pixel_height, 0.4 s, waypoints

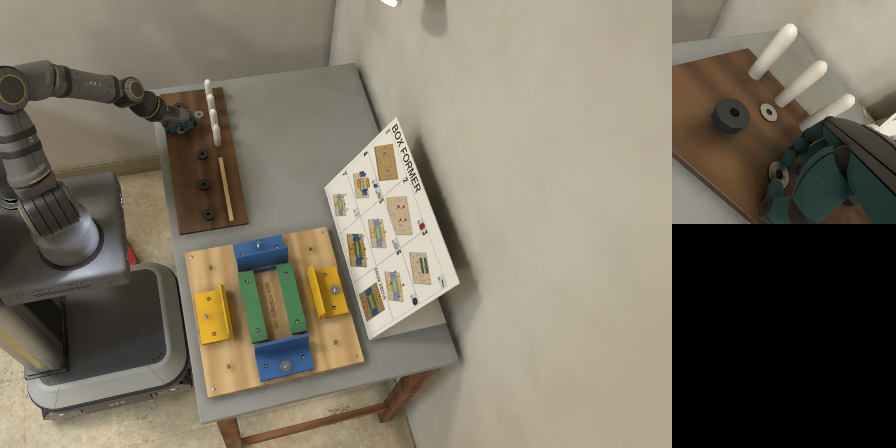R -285 1369 1002, 0 100 0, 98 0 20, 10, tips 14 22 91, 15 53 91, 6 37 61. Base. Camera 1375, 8 88 47, 100 -9 0

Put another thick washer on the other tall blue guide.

R181130006500500500490t501504499i501496499m500500495 B500500500
